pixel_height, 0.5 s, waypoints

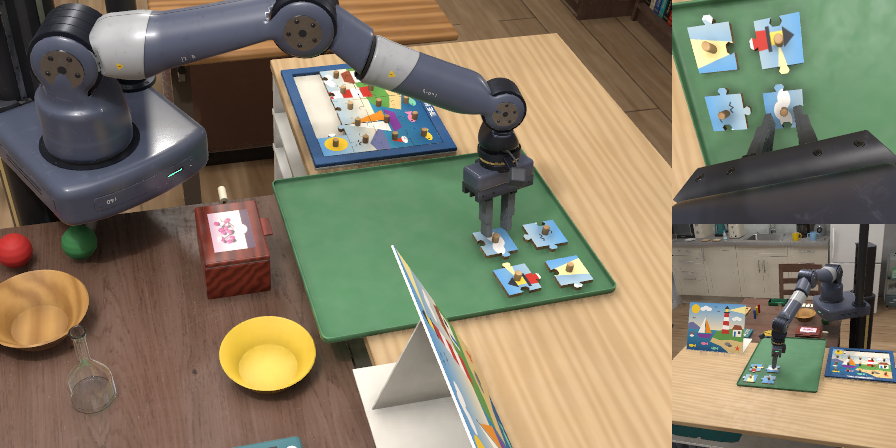R 306 967 1099, 10 98 -18, -89 0 -46, 30. Base. Camera 1011, 2 66 75, 100 -3 0

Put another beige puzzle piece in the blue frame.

R495233028 B500500500
